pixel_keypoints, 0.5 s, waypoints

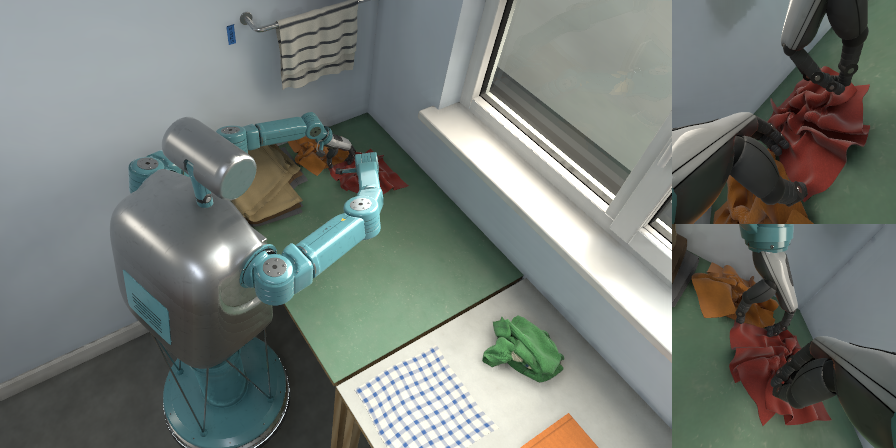R 91 -147 1876, -3 61 79, 17 -77 61, 0, tips 14 43 123, 23 51 125, 4 50 125. L 15 -220 1961, -3 63 78, -92 28 -27, 54, tips 15 -12 124, 21 -81 125, 4 -81 126. Base. Camera 2218, 3 -62 -78

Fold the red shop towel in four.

R528398500525438500526432500t500502500i499498500m500500500 L504375505492416504513407505t500501500i500500500m500500500 B500500500
